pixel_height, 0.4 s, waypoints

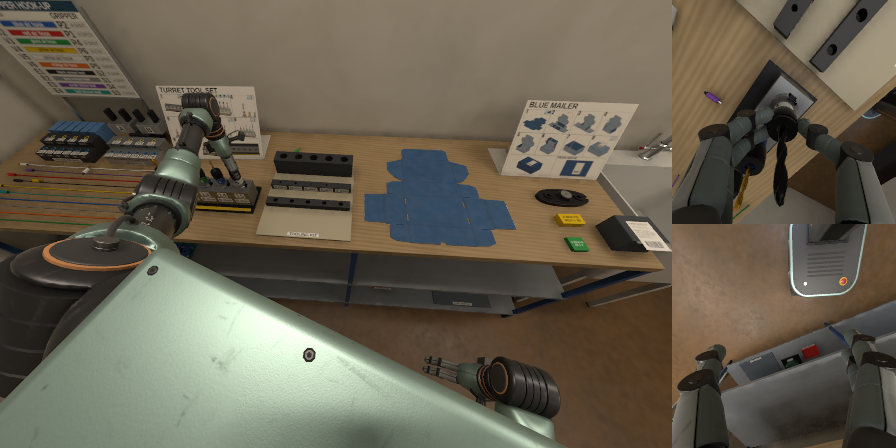R 308 690 -18, 0 100 1, -91 0 42, 126, tips 0 -75 146, 12 74 147, -12 74 147. L -368 572 603, 0 100 0, 52 -1 -85, 26, tips 0 22 145, 12 -19 146, -12 -22 147. Base. Head 24 57. Camera 738, 0 84 55, 100 0 0

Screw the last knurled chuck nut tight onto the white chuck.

R456378047499500500500t500500500i500500500m500500500 L233170165500596500486t500475489i500518493m500521492 B500500500 E500500
